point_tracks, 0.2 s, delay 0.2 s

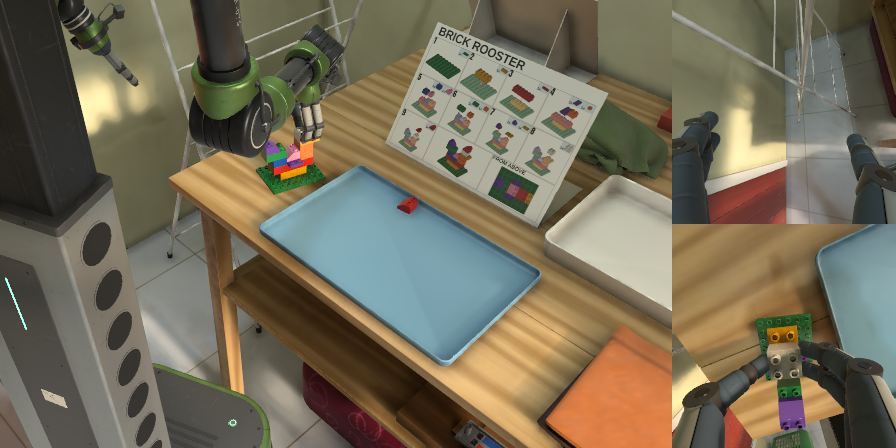R -70 -202 1496, -2 74 67, 47 60 -65, 25, tips 0 -20 144, 12 22 145, -12 22 145. L -492 -378 1545, 12 13 98, 56 81 -18, 126, tips 0 75 145, 12 -74 147, -12 -74 147. Base. Camera 951, 4 -75 -66
0: (302.2, 80.8, 1.416)
1: (298.2, 124.4, 1.511)
2: (307.5, 135.0, 1.482)
3: (0.000, -0.020, 0.144)
4: (0.012, 0.022, 0.145)
5: (-0.012, 0.022, 0.145)
10: (89.6, 32.0, 1.427)
11: (131.4, 78.9, 1.532)
12: (98.8, 28.7, 1.558)
13: (0.000, 0.075, 0.145)
14: (0.012, -0.074, 0.147)
15: (-0.012, -0.074, 0.147)
base: (0.000, 0.000, 0.000)

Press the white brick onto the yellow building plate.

0: (302.4, 79.8, 1.413)
1: (297.6, 122.6, 1.510)
2: (308.3, 134.9, 1.477)
3: (0.000, -0.025, 0.144)
4: (0.012, 0.026, 0.146)
5: (-0.012, 0.026, 0.145)
10: (89.5, 32.0, 1.427)
11: (131.4, 78.9, 1.532)
12: (98.7, 28.6, 1.558)
